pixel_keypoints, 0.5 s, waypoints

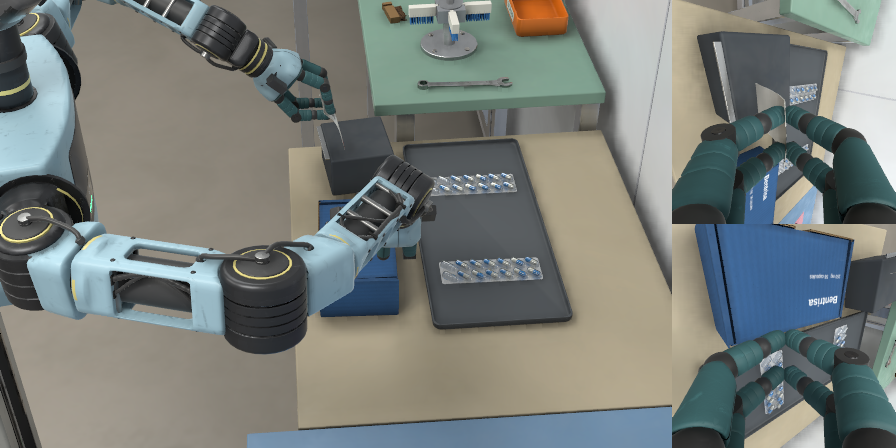R 85 17 1608, 1 28 96, -4 -96 28, 0, tips 18 -5 130, 19 8 131, -19 7 130, -19 -7 130. L -20 -197 1823, 74 45 50, 66 -64 -40, 0, tips 19 7 130, 19 -5 130, -19 -5 130, -19 7 131. Base. Camera 1961, -3 -78 -63

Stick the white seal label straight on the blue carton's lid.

R560481500557526500556506500t500502499i500496498m500497499r500505499 L441320449505373445497385446t500491496i500512494m500511495r500485493 B499499500
